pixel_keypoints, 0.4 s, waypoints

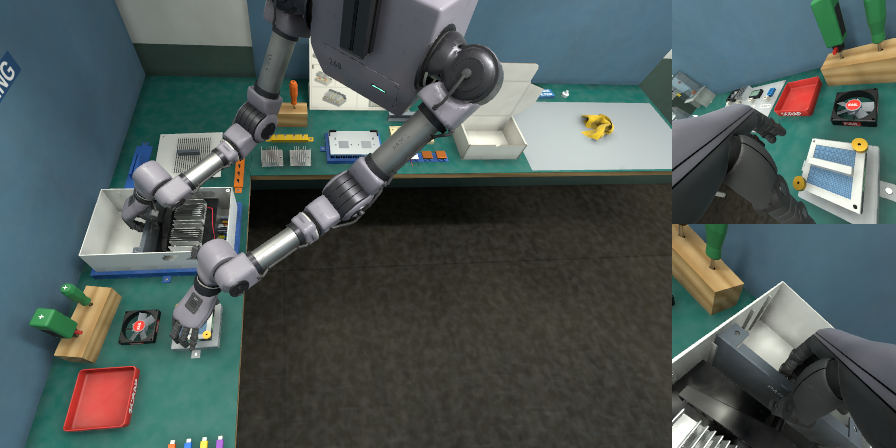R -564 9 1083, 6 51 86, -99 15 -2, 14, tips 16 32 124, 22 61 125, 5 61 125, -12 42 59, -28 39 53. L -351 239 907, -8 54 84, 63 -62 46, 96, tips 15 12 123, 26 -105 124, 5 -106 125, -16 -106 122, -40 -102 103. Base. Camera 1067, 8 -54 -84

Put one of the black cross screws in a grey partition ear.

R281445436315481442297484442t500492500i501509500m500509500r500498507l500498506 L349614500 B500500500
